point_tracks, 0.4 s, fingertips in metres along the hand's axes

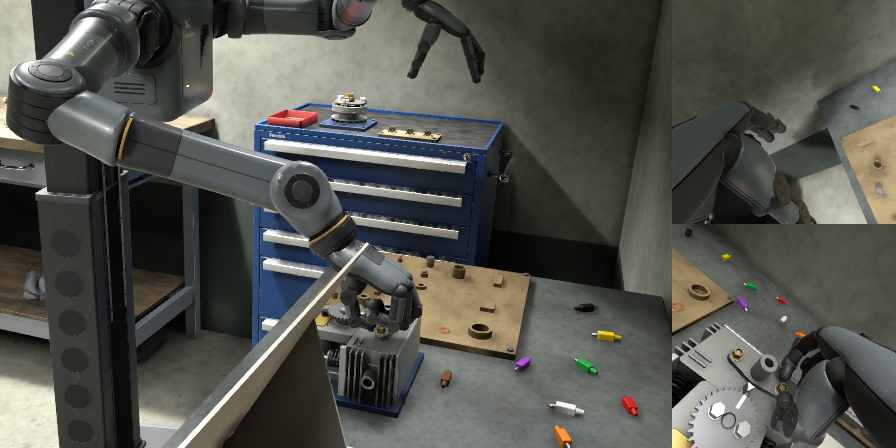R 60 144 969, 0 94 33, 97 8 -22, 4, tips 17 32 107, 25 60 109, 6 44 72, -13 40 64. L 204 -282 1373, -4 95 32, -99 -7 7, 96, tips 17 13 122, 29 -106 123, 6 -107 125, -18 -107 121. Base. Camera 522, 4 -95 -32
0: (382.1, 246.8, 0.930)
1: (371.4, 330.2, 0.972)
2: (388.9, 332.2, 0.967)
3 thumb: (0.017, 0.032, 0.107)
4 index: (0.025, 0.060, 0.109)
5 middle: (0.006, 0.044, 0.072)
6 ring: (-0.013, 0.040, 0.064)
10: (449.7, 6.3, 1.335)
11: (412.7, 71.0, 1.377)
12: (474.7, 74.5, 1.369)
13 thumb: (0.017, 0.013, 0.122)
14 index: (0.029, -0.106, 0.123)
15 middle: (0.006, -0.107, 0.125)
16 ring: (-0.018, -0.107, 0.121)
base: (0.000, 0.000, 0.000)

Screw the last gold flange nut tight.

0: (382.4, 245.6, 0.927)
1: (372.3, 330.0, 0.967)
2: (390.2, 329.8, 0.968)
5 middle: (0.006, 0.044, 0.074)
6 ring: (-0.013, 0.040, 0.066)
10: (449.7, 6.2, 1.335)
11: (412.7, 71.0, 1.377)
12: (474.7, 74.4, 1.369)
